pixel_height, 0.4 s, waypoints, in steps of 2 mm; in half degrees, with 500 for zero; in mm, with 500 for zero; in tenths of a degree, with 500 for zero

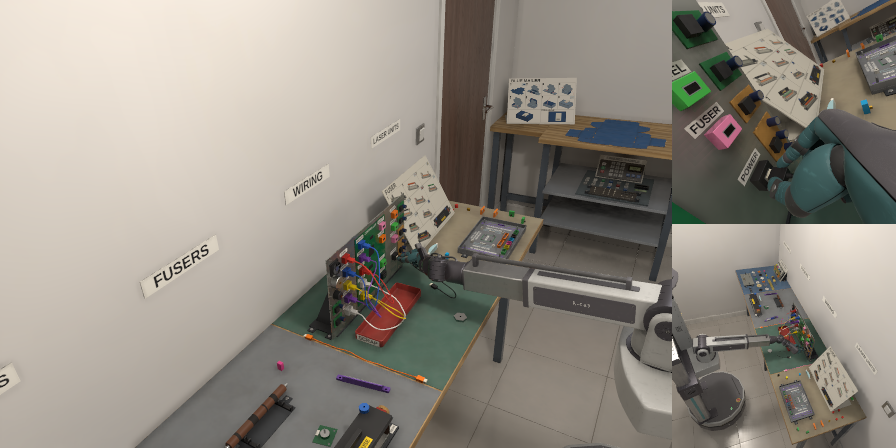R 179 1021 1613, -77 40 50, 55 4 83, 0, tips 15 36 122, 16 62 122, 7 33 70, -8 29 64, -17 31 56. Base. Camera 1964, -3 47 88, 100 6 0

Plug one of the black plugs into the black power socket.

R401256472489502499500t502519492i503481494m500500500r499500499l501500501 B500500500
